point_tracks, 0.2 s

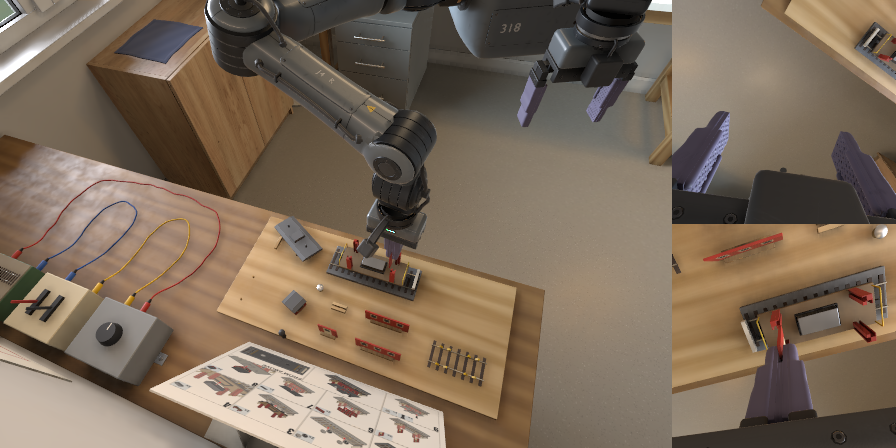R 115 52 745, 9 55 83, -89 -34 32, 2. L 342 -170 572, 9 55 83, -100 5 7, 94. Base. Camera 1611, -9 -55 -83
0: (395.7, 214.7, 0.645)
1: (398.1, 251.1, 0.742)
2: (387.8, 247.1, 0.749)
10: (598.4, 35.6, 0.473)
11: (521.0, 114.5, 0.576)
12: (598.4, 108.9, 0.569)
base: (0.000, 0.000, 0.000)

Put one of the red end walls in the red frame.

0: (399.5, 215.5, 0.654)
1: (401.2, 250.9, 0.750)
2: (391.4, 248.0, 0.756)
